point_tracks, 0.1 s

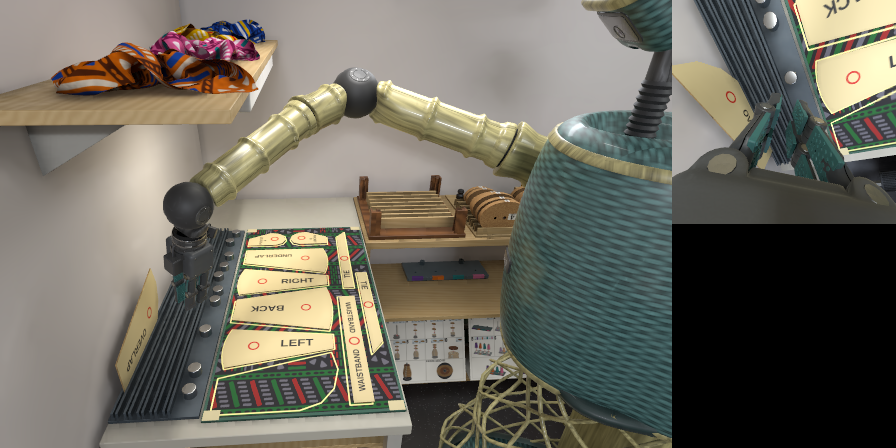R -311 151 878, -19 80 57, 79 47 -39, 18. Base. Camera 1490, 1 -88 -47
0: (188.9, 250.9, 0.809)
1: (184.3, 288.6, 0.885)
2: (195.8, 298.1, 0.870)
base: (0.000, 0.000, 0.000)

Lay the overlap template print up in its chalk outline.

0: (173.3, 248.8, 0.816)
1: (167.2, 290.4, 0.882)
2: (181.9, 297.1, 0.874)
